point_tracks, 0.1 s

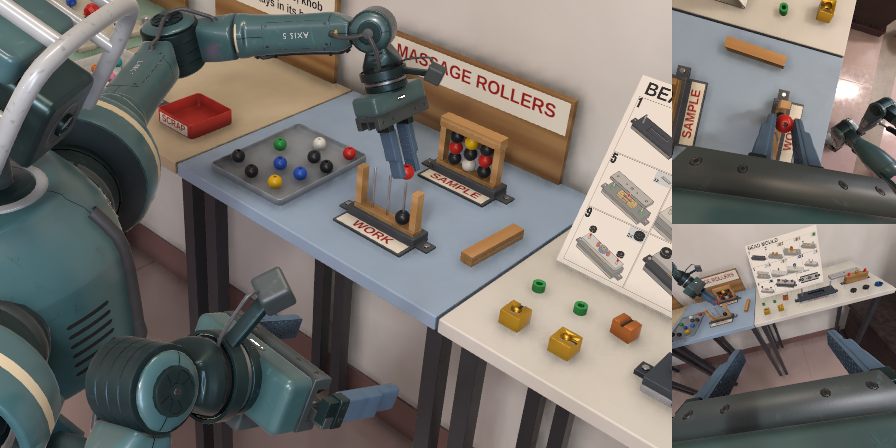R -2 118 817, 63 3 77, 69 42 -59, 110. L 104 -86 1414, 24 93 28, -69 37 -63, 22. Base. Camera 820, 4 -84 -55
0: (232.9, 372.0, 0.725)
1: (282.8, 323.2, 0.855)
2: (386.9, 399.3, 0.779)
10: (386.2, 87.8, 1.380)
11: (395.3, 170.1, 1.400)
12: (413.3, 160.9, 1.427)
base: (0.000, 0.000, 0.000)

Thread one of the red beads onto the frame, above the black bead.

0: (233.0, 372.0, 0.725)
1: (282.9, 323.2, 0.855)
2: (386.9, 399.2, 0.779)
10: (385.8, 91.1, 1.382)
11: (399.7, 170.8, 1.410)
12: (408.3, 166.4, 1.422)
